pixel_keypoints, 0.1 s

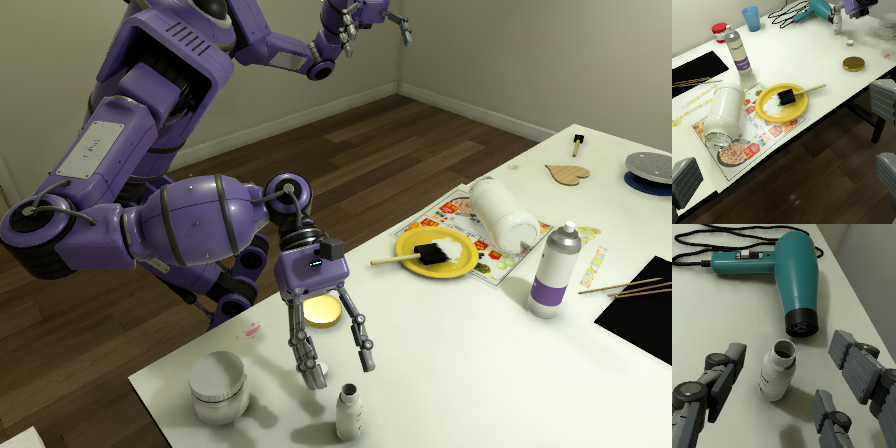R 5 191 642, 31 91 -27, -93 22 -31, 64. L 105 -419 1119, 19 90 -39, -97 12 -20, 128. Camera 1383, 0 -82 -57

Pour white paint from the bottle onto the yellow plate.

R481621510535732511479762511 L532177500
